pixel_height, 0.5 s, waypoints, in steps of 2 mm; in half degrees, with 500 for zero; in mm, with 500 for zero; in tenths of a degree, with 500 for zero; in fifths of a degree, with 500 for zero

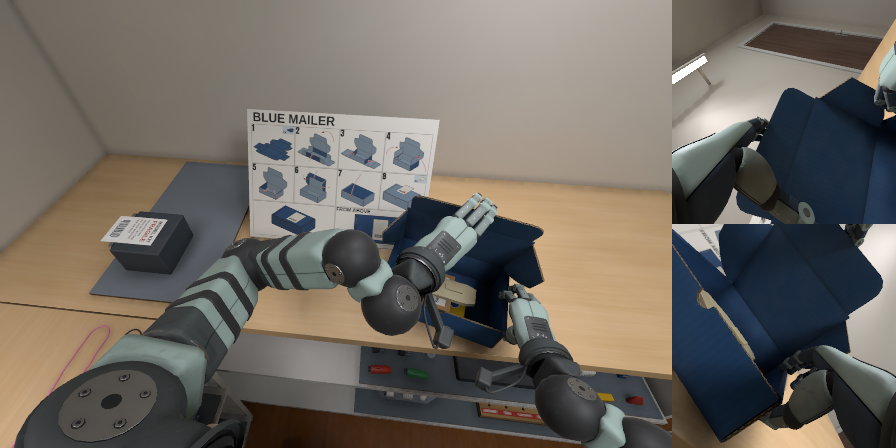R 312 535 266, 13 86 49, 16 -50 85, 54, tips 11 10 104, 18 72 106, 3 81 104, -11 64 102. L 192 387 328, 31 65 70, -66 68 -33, 81, tips 13 31 88, 18 -113 87, 3 -111 91, -11 -111 88. Base. Head 28 47. Camera 1414, 0 73 68, 100 0 0

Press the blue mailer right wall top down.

R502319434497500500485t502501500i499495500m500489501r500500500 L442271492481501510500t500500500i500507505r500500500 B500500500
